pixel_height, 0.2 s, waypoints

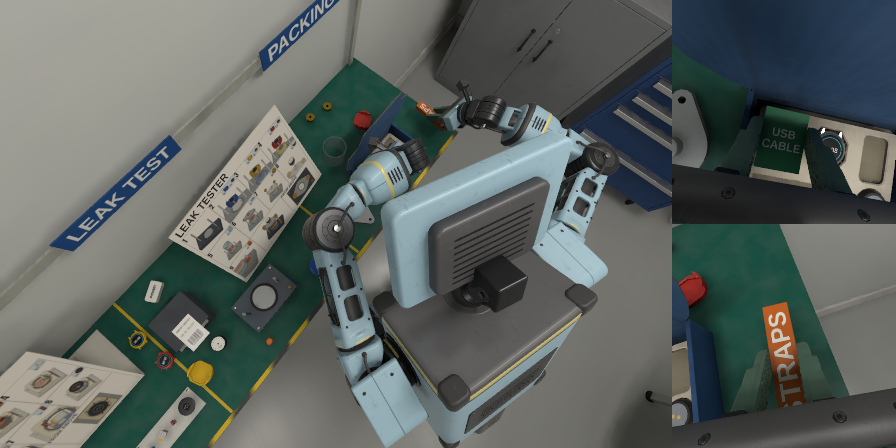R 383 926 625, -45 76 47, 71 -1 71, 27. L 167 924 435, -36 89 29, 62 -1 79, 43. Base. Camera 1003, 6 97 25, 100 -6 0

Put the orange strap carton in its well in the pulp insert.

R433113078500500500497 L370166061500500501498 B500500500
